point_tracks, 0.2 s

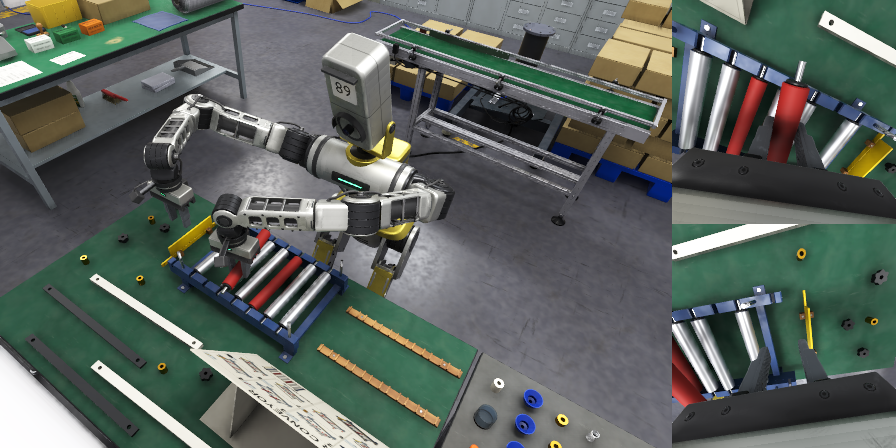R -424 -14 1125, -5 70 71, -87 -38 32, 39. L -247 118 1063, -5 70 71, -93 -29 23, 29. Base. Camera 997, 5 -70 -71
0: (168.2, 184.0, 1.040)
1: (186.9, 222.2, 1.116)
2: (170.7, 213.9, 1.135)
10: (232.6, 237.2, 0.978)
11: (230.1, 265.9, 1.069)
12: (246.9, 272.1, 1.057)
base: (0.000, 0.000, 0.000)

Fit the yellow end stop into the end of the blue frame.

0: (168.2, 183.7, 1.041)
1: (186.8, 221.9, 1.116)
2: (170.6, 213.6, 1.135)
10: (232.5, 236.8, 0.977)
11: (235.0, 267.3, 1.065)
12: (241.9, 269.8, 1.060)
base: (0.001, 0.000, -0.097)
